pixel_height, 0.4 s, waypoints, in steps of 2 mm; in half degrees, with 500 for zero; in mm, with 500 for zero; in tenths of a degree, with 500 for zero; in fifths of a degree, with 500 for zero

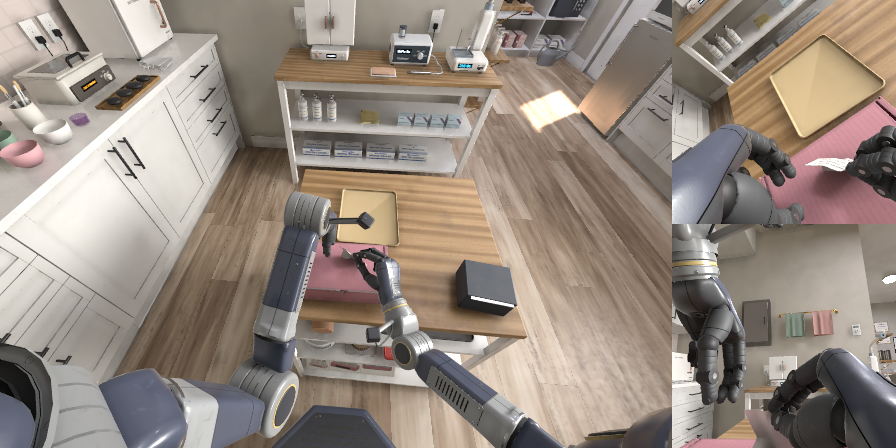R 57 589 378, -61 34 72, 29 -75 60, 0, tips 15 45 123, 24 53 125, 7 52 125, -10 43 56, -22 42 51. L -19 565 400, 3 99 -12, -8 -12 -99, 24, tips 15 -27 124, 23 -67 126, 6 -66 125, -10 -40 66, -21 -39 60. Base. Head 4 50. Camera 1512, 0 77 64, 100 0 0

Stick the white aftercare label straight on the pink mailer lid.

R356266447500500500501t501511496i499493498m499493496r500500500l500500500 L328245473500500500499t500501500i500501499m500501499r500499500l501500500 B500500500 E499500
